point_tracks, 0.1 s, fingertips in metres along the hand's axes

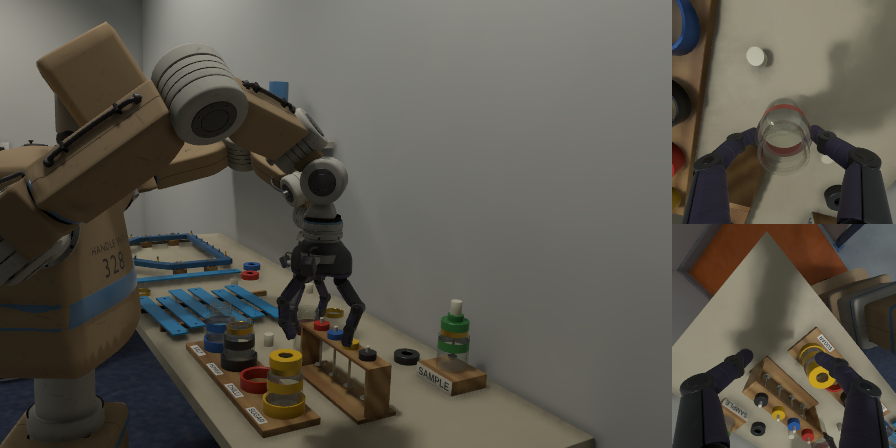R -26 167 948, -4 98 18, -96 -9 25, 72, tips 0 -44 146, 0 44 146. L -61 216 1366, -4 98 18, 60 -12 79, 54, tips 0 35 146, 0 -35 146. Base. Camera 527, 4 -98 -18
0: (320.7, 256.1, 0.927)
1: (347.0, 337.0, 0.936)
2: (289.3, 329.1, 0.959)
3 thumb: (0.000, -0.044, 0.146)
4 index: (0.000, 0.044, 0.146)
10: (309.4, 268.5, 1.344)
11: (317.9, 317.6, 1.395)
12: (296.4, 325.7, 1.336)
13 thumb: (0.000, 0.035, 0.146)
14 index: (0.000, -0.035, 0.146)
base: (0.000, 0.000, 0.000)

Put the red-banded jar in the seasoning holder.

0: (320.5, 256.1, 0.927)
1: (346.8, 336.9, 0.936)
2: (289.1, 329.1, 0.959)
10: (309.8, 250.2, 1.335)
11: (316.3, 301.0, 1.380)
12: (298.9, 307.0, 1.334)
13 thumb: (0.000, 0.001, 0.134)
14 index: (0.000, 0.012, 0.126)
